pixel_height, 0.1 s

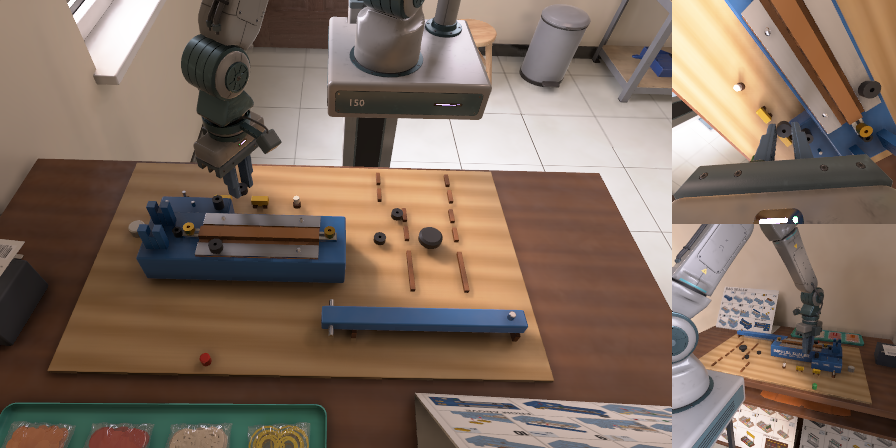R -150 548 530, 0 100 0, -55 0 -84, 21. Base. Camera 646, 2 77 63, 100 -3 0

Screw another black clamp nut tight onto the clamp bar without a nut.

R232188108499454500490 B500500500
